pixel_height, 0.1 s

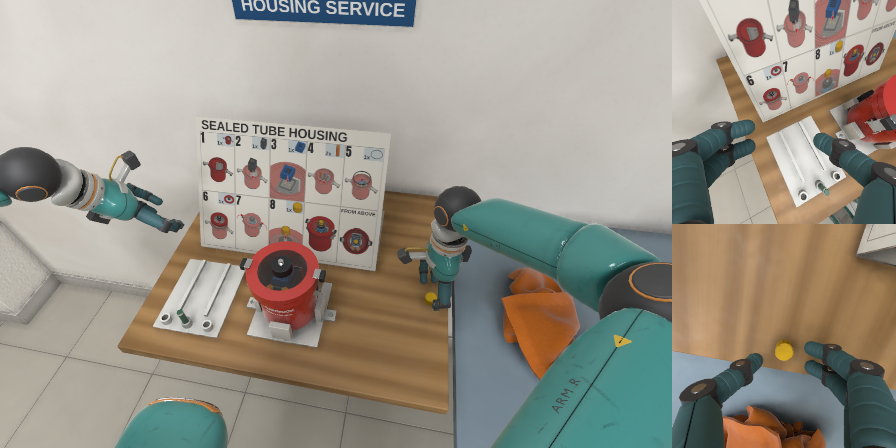R 178 661 418, -1 100 0, -6 0 100, 45, tips 0 -32 145, 12 30 147, -12 30 146. L -335 509 497, 36 82 45, 77 1 -63, 60, tips 0 40 138, 12 -38 139, -12 -38 139. Base. Camera 702, -2 74 68, 100 3 0

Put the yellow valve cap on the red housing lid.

R431293029501500499493t500505500i500495500m500496500 L166214193500500500501t500500501i500500500m500500500 B500500500
